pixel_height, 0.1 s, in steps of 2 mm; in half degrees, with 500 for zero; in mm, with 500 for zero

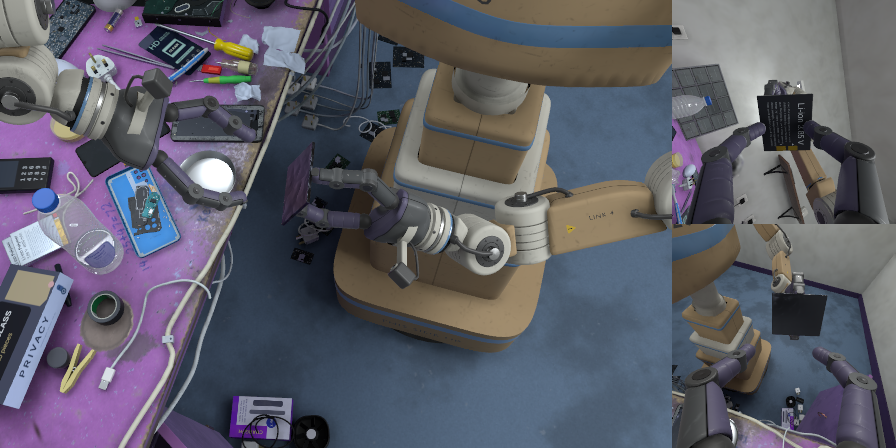R -135 655 351, 81 58 -10, -5 -9 -99, 67, tips 0 -42 146, 0 42 147. L -55 671 325, -86 -50 10, 50 -86 5, 44, tips 0 31 146, 0 -30 147. Camera 1744, -4 92 39, 100 4 0

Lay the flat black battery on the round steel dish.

R255170552499500491499t500500500i500500500 L309189536500500500485t500460482i500554468
